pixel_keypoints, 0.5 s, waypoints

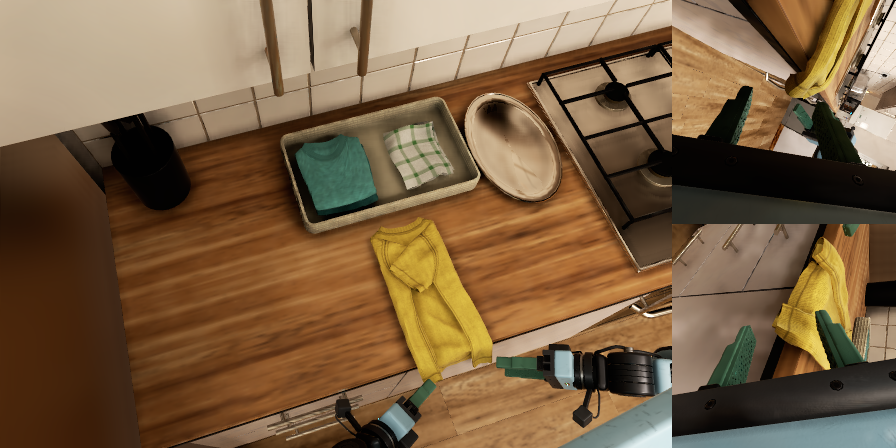R 331 277 1008, -87 8 50, -47 -45 -76, 61. L 158 324 984, 63 -34 70, 36 -67 -65, 61. Base. Camera 1944, 1 -42 -91

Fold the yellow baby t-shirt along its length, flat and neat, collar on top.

R739720497676722498666707498 L546816498592742498572771498 B500500500
